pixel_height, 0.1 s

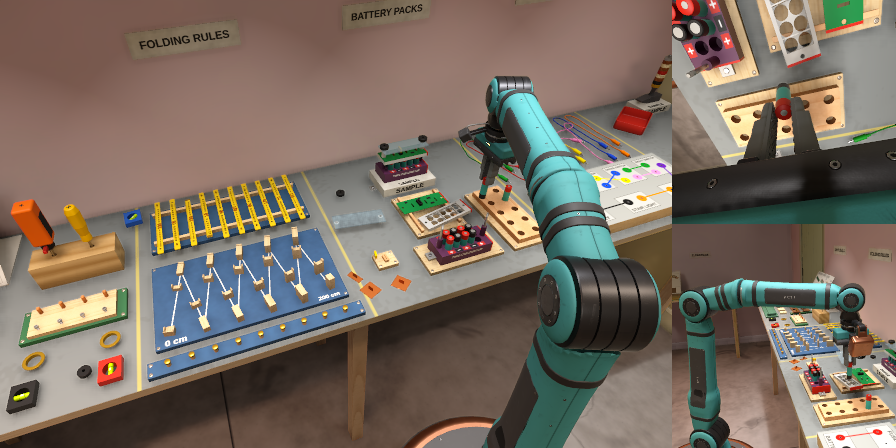R 374 662 903, 0 100 1, -33 -1 94, 16. Camera 809, -1 67 74, 100 2 0

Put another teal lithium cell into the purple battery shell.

R483190158499500500493
